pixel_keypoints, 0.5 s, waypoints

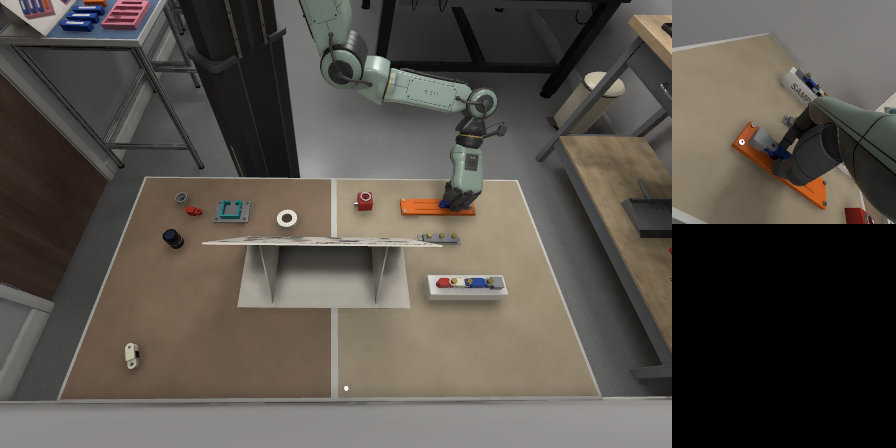R 332 -64 866, -16 54 83, 1 84 -54, 8, tips 20 37 149, 21 75 150, 8 54 76, -14 51 67. Base. Camera 741, 2 -50 -86

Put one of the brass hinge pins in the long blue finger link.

R642418466616454473619469467t500496500i499504500m500499505r500499505 B500500500
